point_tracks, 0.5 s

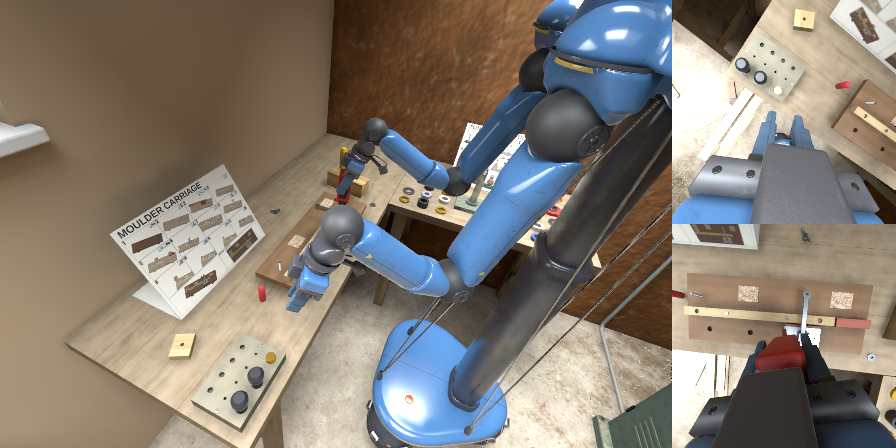R 21 -129 1080, -43 67 61, 14 -61 78, 46. L -88 161 669, -44 70 56, -2 -63 78, 23. Base. Camera 814, 8 -78 -63
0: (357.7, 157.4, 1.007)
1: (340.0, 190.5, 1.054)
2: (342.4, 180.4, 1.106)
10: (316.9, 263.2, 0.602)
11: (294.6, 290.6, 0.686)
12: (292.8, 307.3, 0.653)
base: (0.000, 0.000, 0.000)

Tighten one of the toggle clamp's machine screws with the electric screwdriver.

0: (357.0, 159.6, 1.013)
1: (339.9, 191.8, 1.063)
2: (341.9, 183.3, 1.108)
10: (316.3, 263.1, 0.603)
11: (294.1, 290.5, 0.687)
12: (292.4, 307.2, 0.653)
